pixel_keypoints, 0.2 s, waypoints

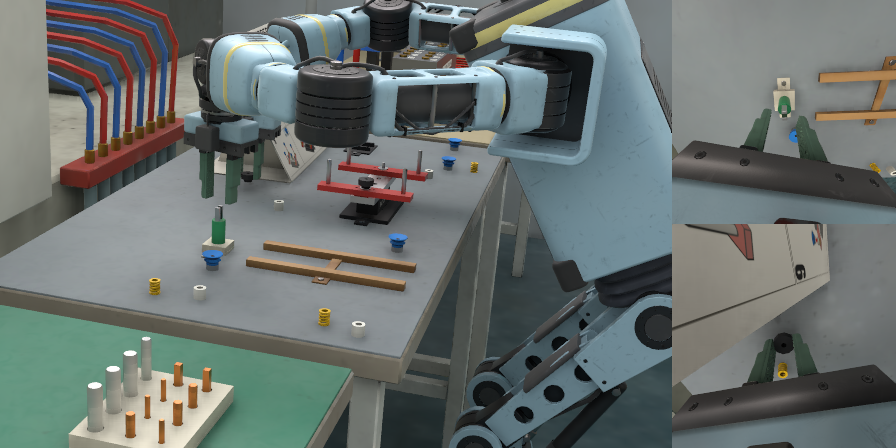R -169 -101 1951, -6 94 32, 97 13 -21, 25. L -184 -49 1602, -6 94 32, 85 22 -47, 36. Base. Camera 581, 6 -94 -32

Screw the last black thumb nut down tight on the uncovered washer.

R425312492414403491431406495 L385341500 B500500500
